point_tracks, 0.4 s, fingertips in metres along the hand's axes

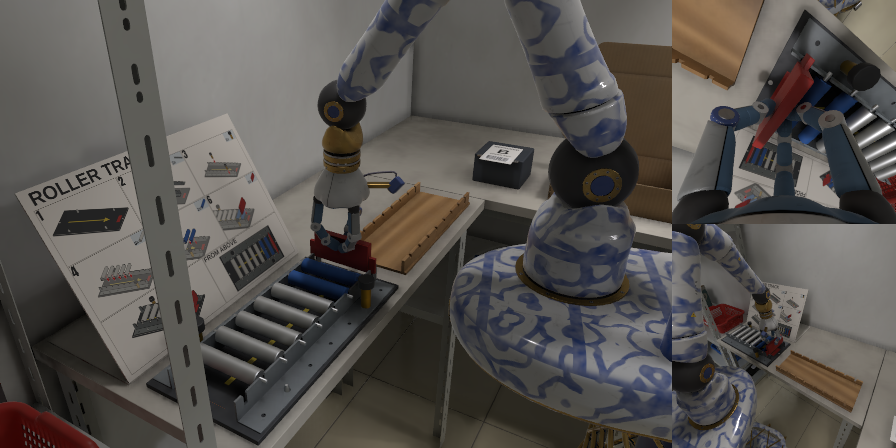R 10 34 971, 0 86 51, -50 45 -74, 8, tips 0 -19 147, 6 5 144, -8 5 144. Base. Camera 562, -2 -89 -46
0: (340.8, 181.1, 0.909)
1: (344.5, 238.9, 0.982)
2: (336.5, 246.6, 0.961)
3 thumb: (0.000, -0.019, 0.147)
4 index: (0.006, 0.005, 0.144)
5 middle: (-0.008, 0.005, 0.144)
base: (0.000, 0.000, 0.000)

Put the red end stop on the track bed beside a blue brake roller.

0: (338.2, 185.3, 0.916)
1: (343.1, 244.1, 0.983)
2: (337.5, 249.6, 0.968)
3 thumb: (0.001, 0.003, 0.135)
4 index: (0.003, -0.010, 0.138)
5 middle: (-0.006, -0.008, 0.139)
